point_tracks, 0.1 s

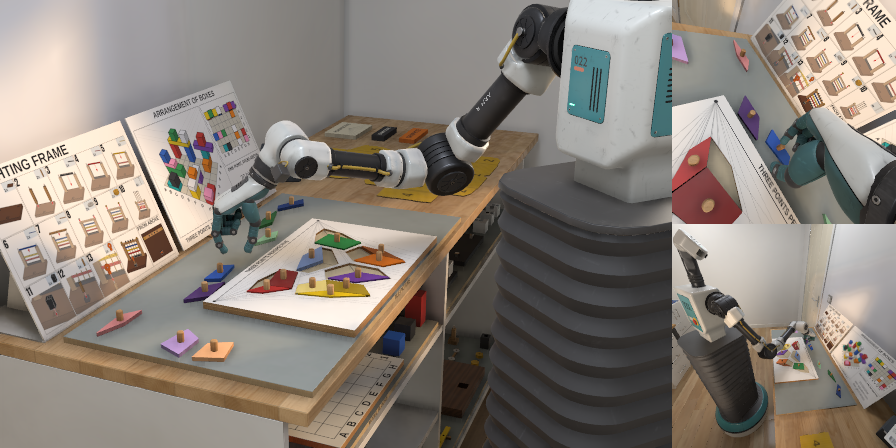R -192 43 1704, 0 94 34, -99 4 -10, 17, tips 15 24 124, 15 69 125, 7 43 74, -10 40 66, -22 39 60. Base. Camera 1567, 0 -94 -34
0: (232.2, 185.6, 1.663)
1: (244.4, 245.2, 1.706)
2: (225.0, 245.9, 1.702)
3: (0.015, 0.024, 0.124)
4: (0.015, 0.069, 0.125)
5: (0.007, 0.043, 0.074)
6: (-0.010, 0.040, 0.066)
7: (-0.022, 0.039, 0.060)
base: (0.000, 0.000, 0.000)

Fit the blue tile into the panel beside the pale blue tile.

0: (220.8, 185.7, 1.672)
1: (232.9, 245.9, 1.710)
2: (214.6, 244.5, 1.717)
3: (0.016, 0.024, 0.124)
4: (0.015, 0.068, 0.125)
5: (0.007, 0.042, 0.073)
6: (-0.010, 0.040, 0.065)
7: (-0.021, 0.039, 0.059)
